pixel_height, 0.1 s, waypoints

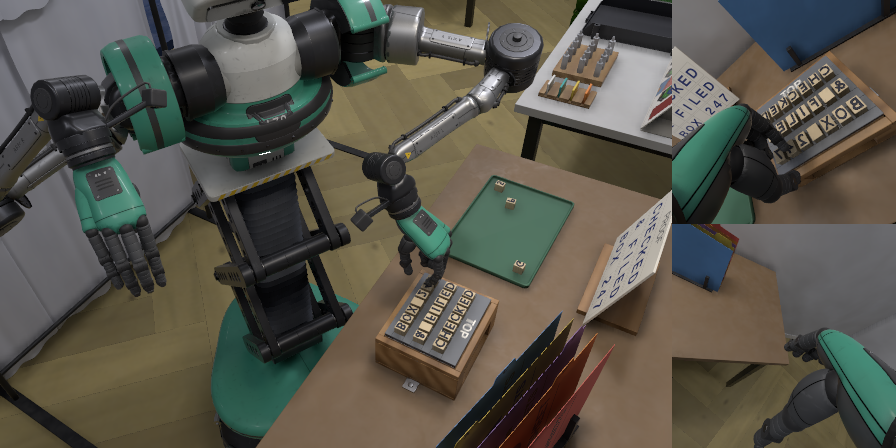R -291 589 561, 0 100 0, 48 0 -88, 96, tips 15 -12 123, 21 106 124, 4 106 125, -13 107 122, -28 104 102. L 112 838 719, -8 100 5, -84 -10 53, 15, tips 15 -26 124, 15 -68 125, 7 -43 74, -10 -40 65, -21 -39 58. Base. Camera 954, -3 70 72, 100 5 0

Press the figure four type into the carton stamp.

R143251366501500500500t500500500i500500500m500500500r500500500 L418278105500500499501t500500500i499500500m500500500r500499500l500500500 B500500500
